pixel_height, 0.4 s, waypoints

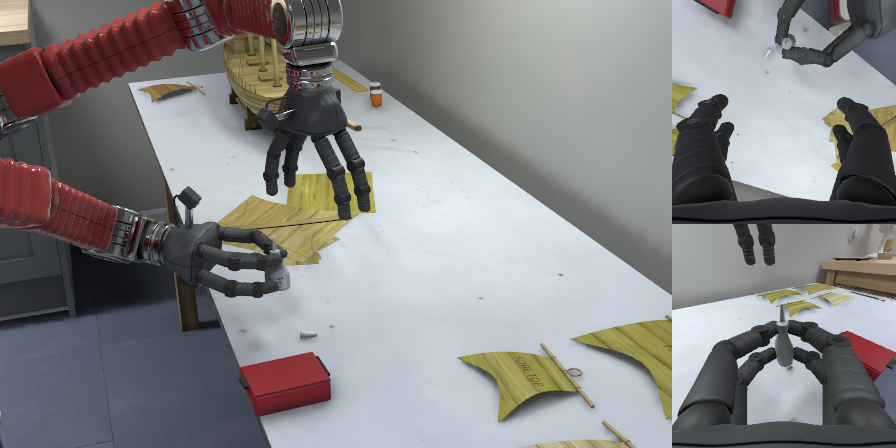R -107 537 1151, 95 14 -28, -29 0 -96, 2, tips 18 -10 146, 18 8 146, -18 15 146, -18 -16 146. L -47 453 1205, 0 100 1, -71 -1 70, 123, tips 18 68 147, 18 -71 147, -18 -71 147, -18 71 147. Camera 633, -2 38 92, 100 4 0

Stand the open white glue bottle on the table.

R271281094500500500498t500522487i501472483m501470485r501531484 L312194180499447500474t500488500i500516500m500516500r500484500
